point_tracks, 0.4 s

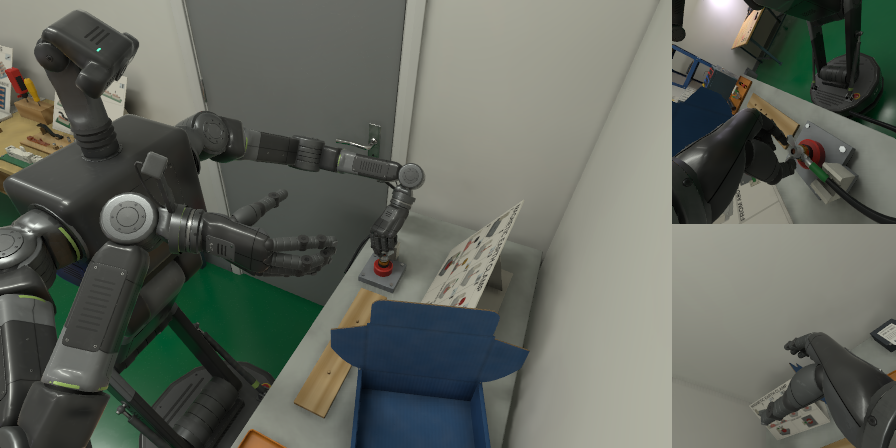R -46 -7 614, 77 -31 56, 61 62 -50, 96, tips 15 -12 123, 21 106 124, 4 106 125, -13 107 122, -28 104 102. L 139 75 1225, 13 84 52, 77 -42 48, 13, tips 14 -26 124, 16 -66 125, 6 -43 74, -10 -41 66, -22 -39 60. Base. Camera 962, 0 -75 -66
0: (225.3, 247.0, 0.546)
1: (280.0, 194.5, 0.643)
2: (326.9, 244.4, 0.585)
3: (0.015, -0.012, 0.123)
4: (0.021, 0.106, 0.124)
5: (0.004, 0.106, 0.125)
6: (-0.013, 0.107, 0.122)
7: (-0.028, 0.104, 0.102)
10: (381.0, 213.4, 1.162)
11: (388.3, 246.9, 1.233)
12: (379.9, 252.2, 1.217)
13: (0.014, -0.026, 0.124)
14: (0.016, -0.066, 0.125)
15: (0.006, -0.043, 0.074)
16: (-0.010, -0.041, 0.066)
17: (-0.022, -0.039, 0.060)
base: (0.000, 0.000, 0.000)

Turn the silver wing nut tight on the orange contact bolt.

0: (224.3, 245.7, 0.547)
1: (279.0, 193.4, 0.643)
2: (325.8, 243.1, 0.585)
10: (381.6, 214.0, 1.140)
11: (383.3, 242.2, 1.231)
12: (384.6, 250.4, 1.206)
13: (0.015, -0.027, 0.125)
14: (0.015, -0.067, 0.125)
17: (-0.021, -0.039, 0.060)
